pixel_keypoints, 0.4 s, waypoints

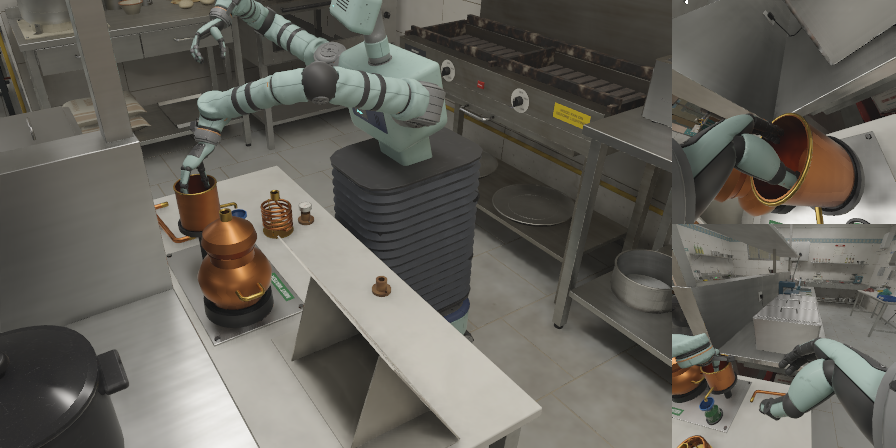R -343 -462 1639, 26 96 -13, -94 22 -27, 46, tips 13 10 105, 18 69 105, 3 68 105. L -345 -87 1478, 6 88 48, 47 -44 76, 69, tips 12 -5 107, 18 -89 104, 3 -85 107. Base. Camera 927, -3 -84 -54

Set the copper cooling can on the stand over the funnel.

R366191500390247501363252499t500500500 L354383503375439506349462500t506541482i500500500m497466484 B500500500
